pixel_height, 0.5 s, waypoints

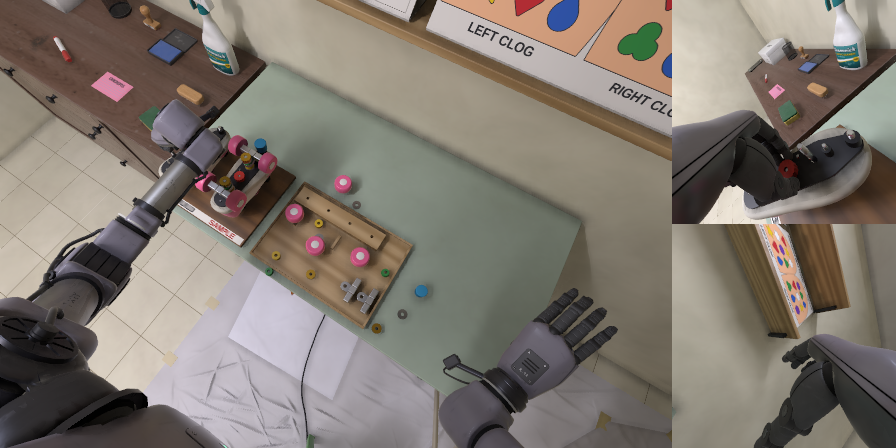R 369 570 44, 82 44 37, 18 -80 57, 96, tips 15 -12 123, 26 105 124, 5 106 125, -16 106 122, -40 102 103. L -379 730 495, 1 100 0, 77 -1 -64, 23, tips 15 -25 125, 22 -63 126, 5 -64 126, -11 -40 66, -27 -38 59. Base. Head 33 69. Camera 869, 0 93 36, 100 0 0

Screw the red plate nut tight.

R557323299m500500500r500500500 L189147139500500500481t501483496i499511497m500509498r500500497l500500498 B500500500 E499500
